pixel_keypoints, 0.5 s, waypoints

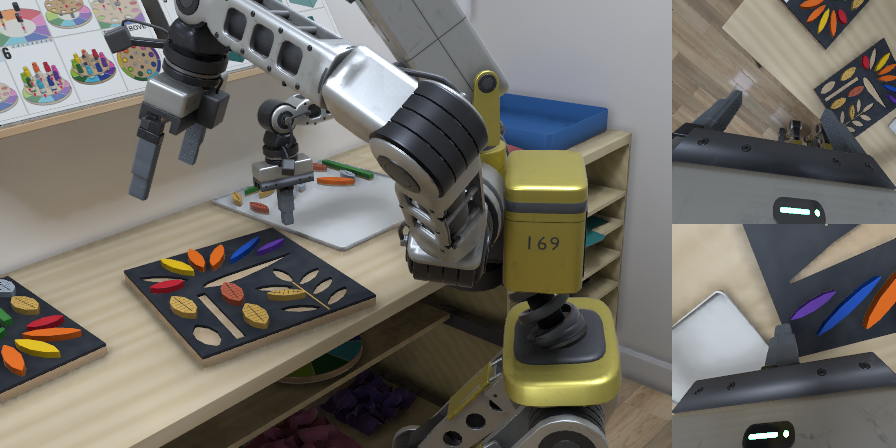R -97 -12 1588, 7 92 38, -90 22 -38, 0. L -198 -64 920, -33 82 47, 28 -39 88, 110. Base. Camera 668, -7 -92 -38

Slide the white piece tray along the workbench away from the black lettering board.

R481364599489441596481444596 L355277500
